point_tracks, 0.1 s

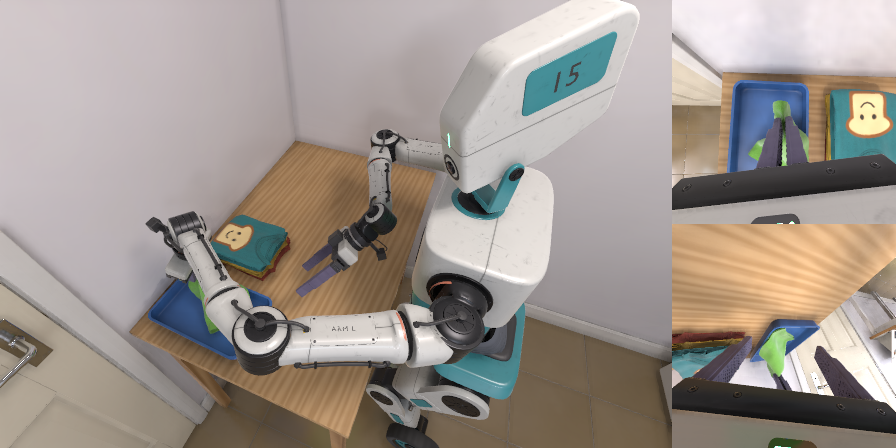R -82 143 888, -74 60 30, -4 41 -91, 110. L -384 136 892, -30 49 82, 25 -79 56, 7. Base. Camera 1662, -1 -68 -74
0: (337.8, 250.8, 0.852)
1: (307.1, 264.0, 0.947)
2: (301.2, 291.1, 0.829)
10: (189.3, 255.5, 0.794)
11: (194.4, 269.5, 0.900)
12: (189.5, 278.3, 0.885)
base: (0.000, 0.000, 0.000)

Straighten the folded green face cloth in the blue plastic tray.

0: (337.8, 250.8, 0.852)
1: (307.1, 264.1, 0.947)
2: (301.2, 291.2, 0.829)
10: (186.6, 256.3, 0.798)
11: (192.5, 269.7, 0.905)
12: (187.3, 278.6, 0.890)
